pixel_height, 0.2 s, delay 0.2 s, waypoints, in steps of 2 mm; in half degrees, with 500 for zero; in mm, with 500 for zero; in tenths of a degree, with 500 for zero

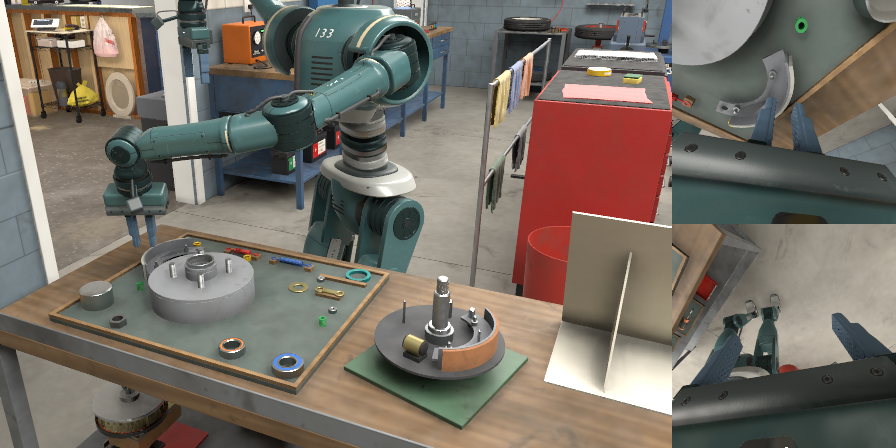R -358 256 1598, 0 100 0, -51 0 86, 110. L -384 503 1118, -3 98 20, -100 -1 -7, 20. Base. Camera 1444, 0 39 92, 100 0 0

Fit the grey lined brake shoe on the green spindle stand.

L143238468475522499500 B500500500
